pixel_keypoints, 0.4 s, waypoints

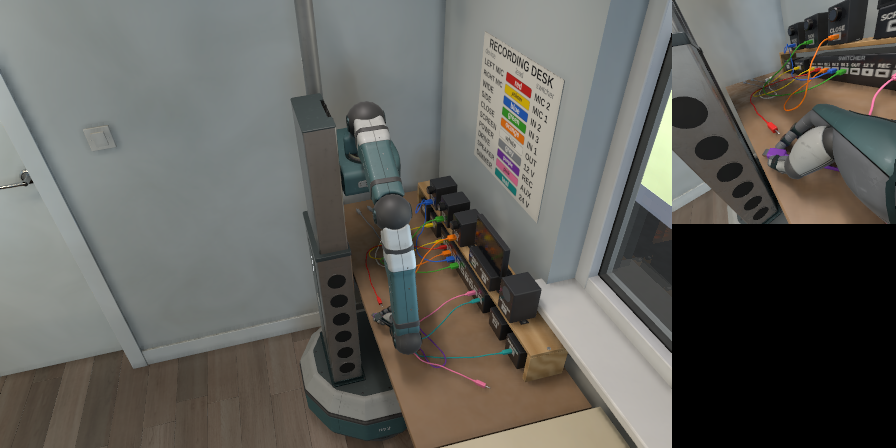R 139 295 1596, -56 24 79, 61 -52 59, 3, tips 17 34 124, 17 60 126, 6 44 68. Base. Camera 1219, -9 -79 -60

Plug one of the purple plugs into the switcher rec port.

R568625493541633495543629491t500518494i502481493m500500495 B500500500
